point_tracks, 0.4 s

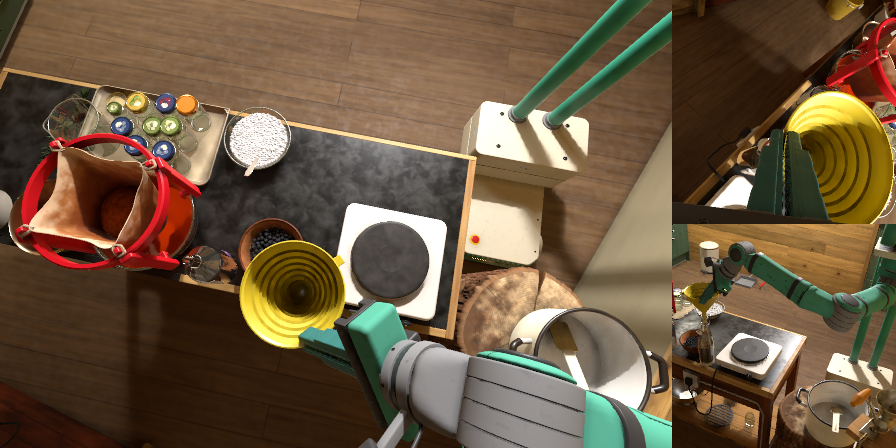R -33 159 454, -59 9 80, -37 -91 -17, 4. Camera 1660, 0 -20 -98
0: (370.4, 361.2, 0.357)
1: (314.3, 347.0, 0.456)
2: (307.7, 332.2, 0.452)

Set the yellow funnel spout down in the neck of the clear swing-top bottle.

0: (366.5, 354.7, 0.381)
1: (314.0, 342.0, 0.479)
2: (308.7, 330.0, 0.476)
